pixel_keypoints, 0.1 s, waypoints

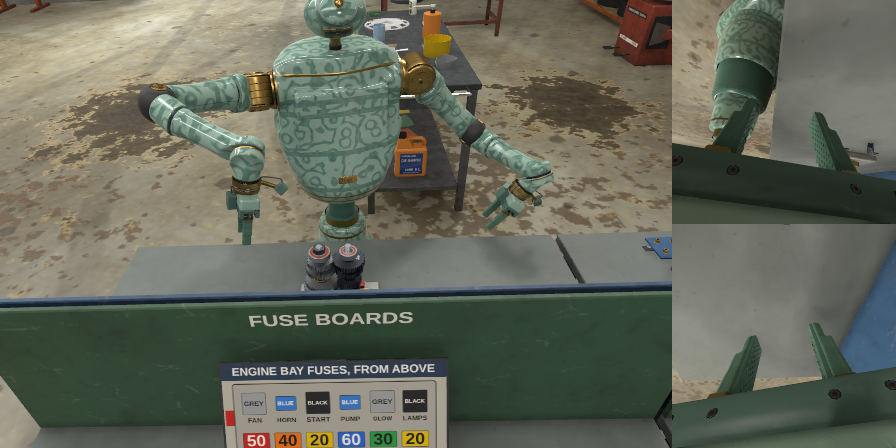R -229 24 1197, -13 87 47, 33 49 -81, 52. L 491 -15 1541, -54 64 54, -9 60 -80, 57. Base. Camera 1018, -5 -80 -60

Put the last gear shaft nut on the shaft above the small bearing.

R444445517433503504446521509 L678454499652502500649481500 B500500500
